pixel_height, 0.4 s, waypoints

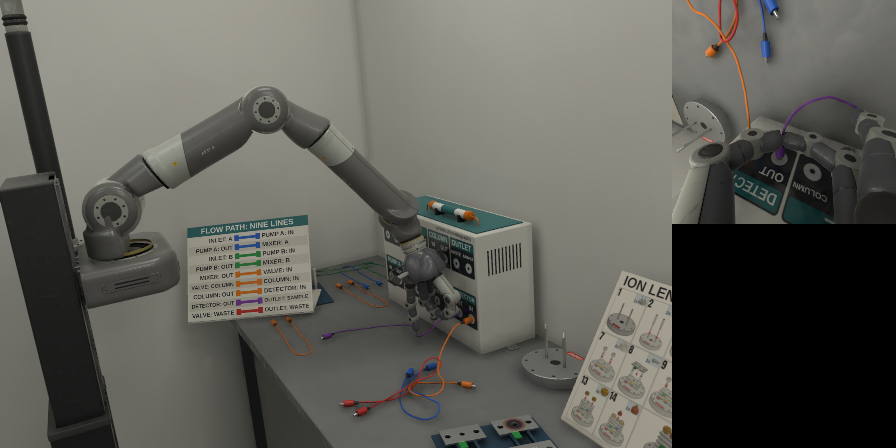R 198 609 1387, 31 93 -21, -45 34 82, 0, tips 0 -13 159, 30 95 176, 0 8 161, -30 95 176. Base. Camera 689, -3 25 97, 99 11 0

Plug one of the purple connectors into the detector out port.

R448314084500497500501t500522483i500501500m500468473r500501500 B500500500
